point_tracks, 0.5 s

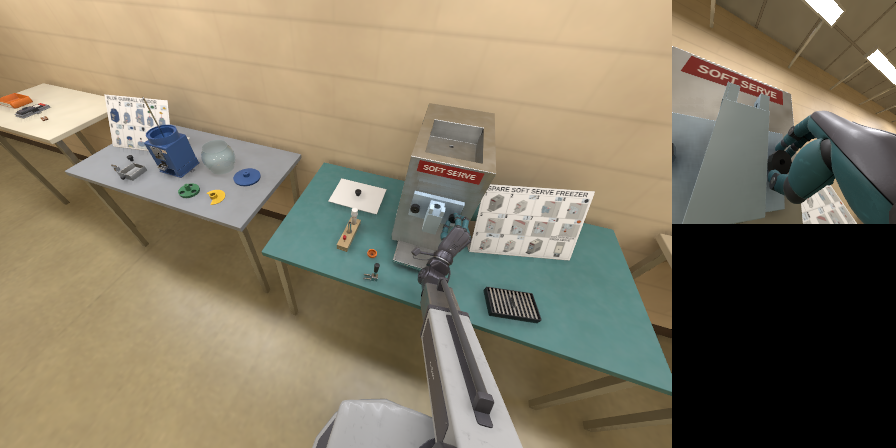R 414 -14 936, 29 -63 72, 50 -54 -68, 26, tips 16 27 122, 24 67 123, 6 68 123, -9 30 73, -17 31 64. Base. Head 21 48. Camera 961, 0 -66 -75
0: (453.3, 242.3, 0.850)
1: (447.2, 222.5, 0.952)
2: (457.5, 215.4, 0.921)
3: (0.016, 0.027, 0.122)
4: (0.024, 0.067, 0.123)
5: (0.006, 0.068, 0.123)
6: (-0.009, 0.030, 0.073)
7: (-0.017, 0.031, 0.064)
base: (0.000, 0.000, 0.000)
head: (0.370, 0.846)

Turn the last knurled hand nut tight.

0: (454.8, 245.5, 0.858)
1: (447.8, 218.9, 0.940)
2: (457.1, 219.7, 0.933)
3: (0.016, 0.043, 0.117)
4: (0.022, 0.056, 0.120)
5: (0.005, 0.058, 0.119)
6: (-0.009, 0.028, 0.066)
7: (-0.016, 0.030, 0.059)
